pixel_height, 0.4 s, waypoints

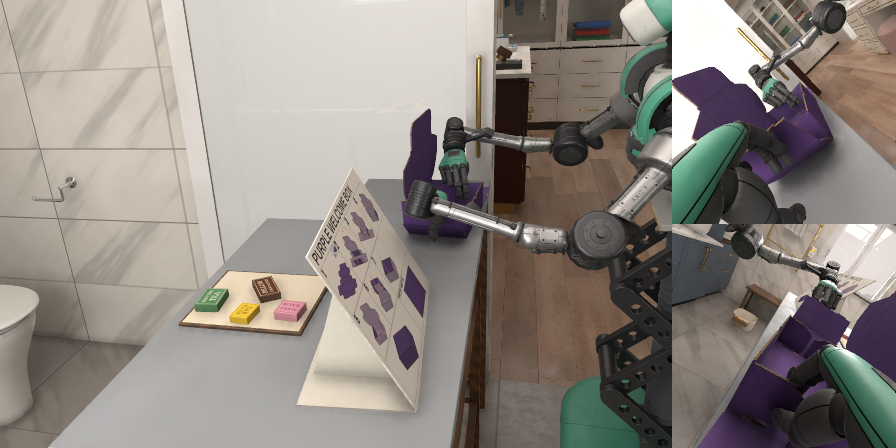R 307 609 1652, 5 92 -39, -27 -37 -89, 0, tips 14 40 123, 23 52 125, 6 53 125, -10 43 56, -22 43 50. L 186 568 1334, 3 90 43, -31 42 -85, 40, tips 15 -19 124, 24 -74 125, 6 -74 125, -10 -40 66, -21 -39 59. Base. Camera 645, -3 38 93, 100 8 0

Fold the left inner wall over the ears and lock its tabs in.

R463196030499500497500t505526488i497486494m498485491r500500500l500499501 L432216087508504497501t500500500i500500500m499500500r500500500l500500500 B500500500
